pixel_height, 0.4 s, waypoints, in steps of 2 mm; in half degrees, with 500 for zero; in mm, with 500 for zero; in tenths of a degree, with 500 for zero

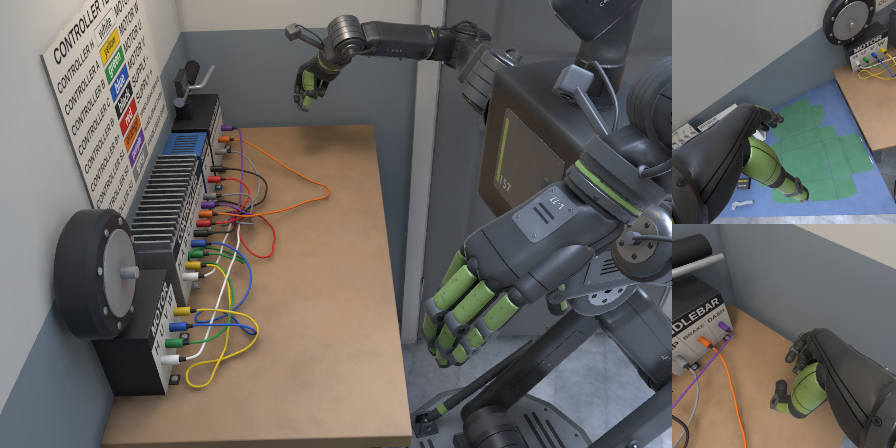R -100 657 1234, -36 91 -22, -25 13 96, 16, tips 17 25 106, 17 69 108, 6 43 74, -10 41 64, -22 39 58. L 130 402 367, 0 100 0, 97 0 26, 96, tips 15 12 123, 21 -106 124, 4 -106 125, -13 -107 122, -28 -104 102. Base. Camera 1634, -1 63 78, 100 2 0

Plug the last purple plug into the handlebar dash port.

R313107492504497505501t500500500i500500500m500500500r500500501l501500502 L497317616500500500500t500500500m500500500
